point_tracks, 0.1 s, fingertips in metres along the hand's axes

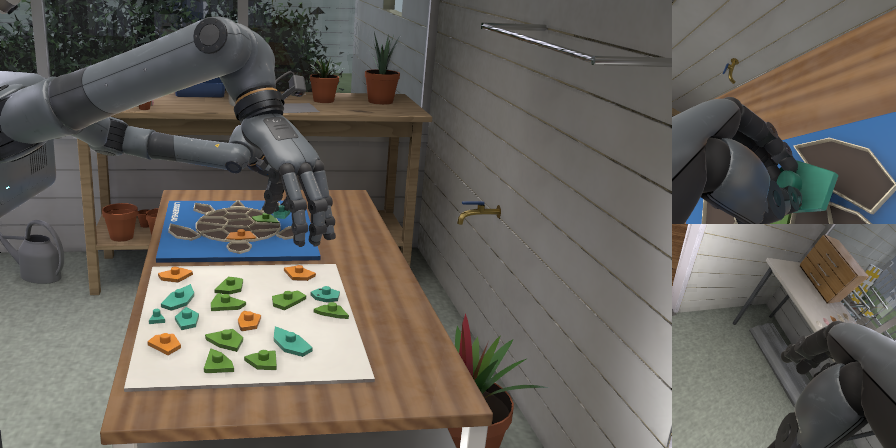R -54 -8 961, -5 94 35, 62 30 -73, 96, tips 17 -13 122, 29 106 123, 6 107 125, -18 107 121. L -155 -51 2050, -3 93 36, -82 18 -54, 11, tips 16 -33 123, 25 -61 124, 6 -61 124, -14 -43 56. Base. Camera 1560, 4 -94 -35
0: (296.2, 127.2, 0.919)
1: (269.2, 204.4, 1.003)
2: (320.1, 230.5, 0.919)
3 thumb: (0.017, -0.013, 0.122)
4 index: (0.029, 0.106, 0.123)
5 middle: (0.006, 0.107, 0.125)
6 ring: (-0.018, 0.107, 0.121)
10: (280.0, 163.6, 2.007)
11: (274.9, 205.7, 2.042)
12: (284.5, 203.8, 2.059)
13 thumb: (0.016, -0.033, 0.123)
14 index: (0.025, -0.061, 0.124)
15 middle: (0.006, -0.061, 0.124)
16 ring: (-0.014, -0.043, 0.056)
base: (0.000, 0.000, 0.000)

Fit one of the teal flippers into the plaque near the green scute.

0: (296.3, 127.1, 0.919)
1: (269.2, 204.3, 1.003)
2: (320.2, 230.4, 0.919)
4 index: (0.029, 0.106, 0.124)
10: (276.4, 158.6, 2.055)
11: (273.4, 199.4, 2.094)
12: (279.9, 198.5, 2.102)
13 thumb: (0.018, -0.051, 0.117)
14 index: (0.024, -0.052, 0.121)
15 middle: (0.006, -0.052, 0.121)
16 ring: (-0.013, -0.042, 0.056)
